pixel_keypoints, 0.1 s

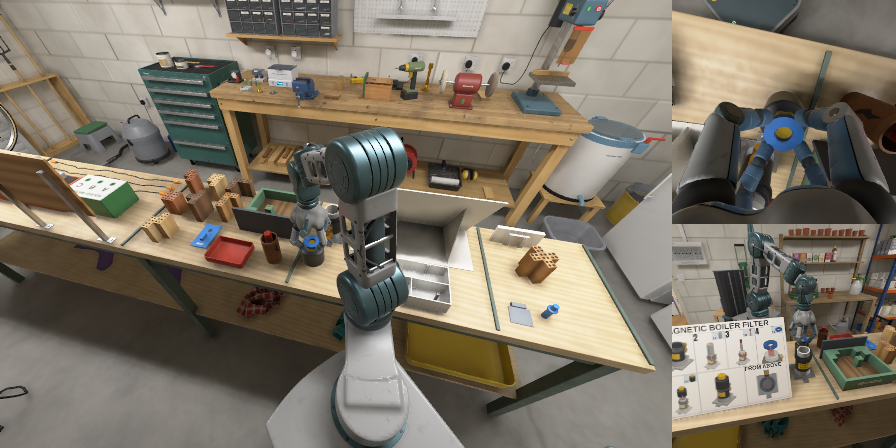R -78 53 822, 0 70 71, -66 -53 53, 46, tips 0 -32 157, 32 0 157, 0 33 157, -33 0 157. Base. Camera 713, 0 -71 -71

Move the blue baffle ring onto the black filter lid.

R472483500482533497468514503t500497500i503500500m500503500r497500500 B500500500
